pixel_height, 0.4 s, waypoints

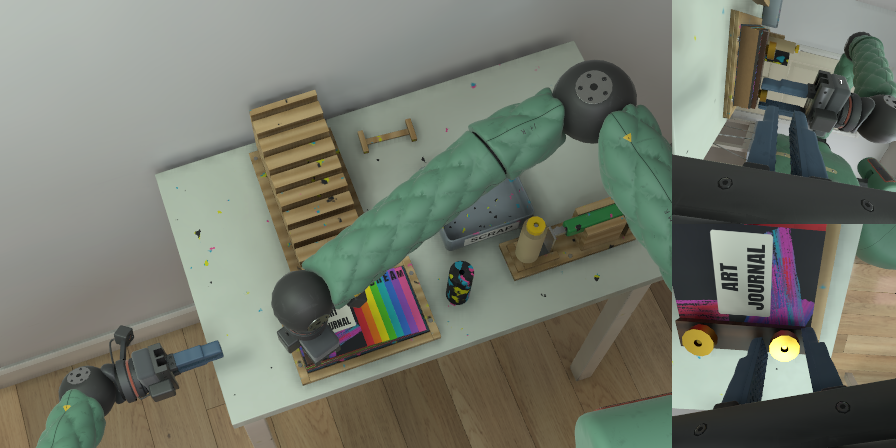R -100 1646 524, 0 100 0, 59 0 -81, 33. L -252 1625 510, 94 0 33, 0 -100 0, 12. Base. Camera 1708, -3 91 41, 100 4 0

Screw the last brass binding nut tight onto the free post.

R309344063500396500500 L213350083 B500500500
